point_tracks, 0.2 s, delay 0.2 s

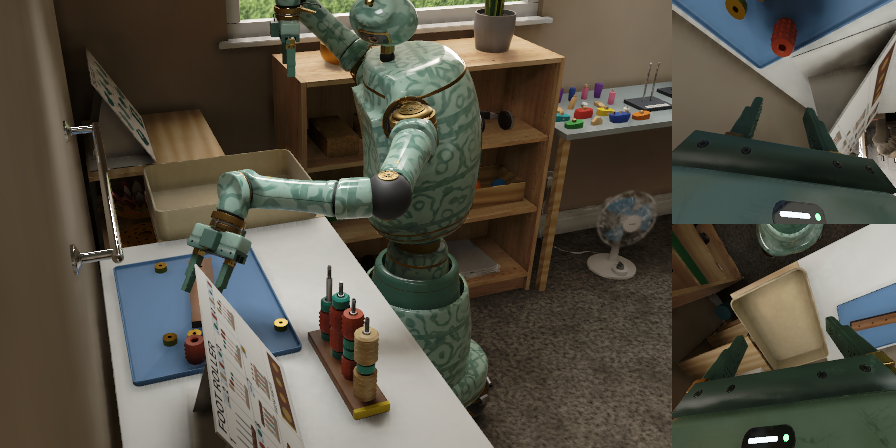R -123 -412 1876, -2 88 47, 16 47 -87, 110. L -257 127 1381, -33 93 -17, 87 24 -43, 57. Base. Camera 933, 1 -88 -47
0: (286.9, 17.4, 1.819)
1: (285.0, 57.5, 1.932)
2: (290.4, 71.6, 1.819)
10: (223.1, 231.2, 1.401)
11: (216.9, 295.2, 1.365)
12: (184.9, 284.0, 1.398)
base: (0.000, 0.000, 0.000)

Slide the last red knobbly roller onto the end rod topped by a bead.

0: (287.0, 17.4, 1.819)
1: (285.2, 57.5, 1.932)
2: (290.6, 71.5, 1.819)
10: (213.1, 265.2, 1.437)
11: (208.7, 328.5, 1.400)
12: (176.5, 317.8, 1.431)
